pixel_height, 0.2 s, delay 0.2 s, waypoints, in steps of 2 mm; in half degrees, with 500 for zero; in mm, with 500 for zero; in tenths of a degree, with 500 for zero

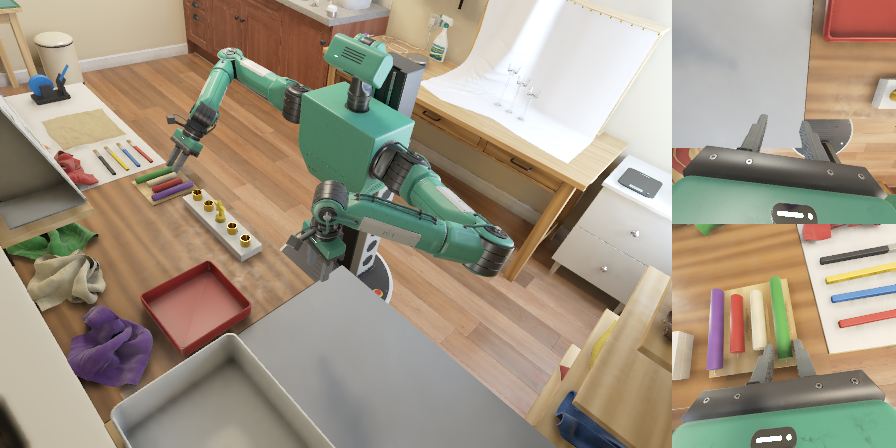R -445 900 1195, -45 77 -46, -71 0 71, 29. L 64 754 662, -1 100 0, -57 0 82, 48. Base. Camera 1727, 10 67 74, 99 -14 0

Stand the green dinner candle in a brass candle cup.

R172166412 L317267486501500500500 B500500500
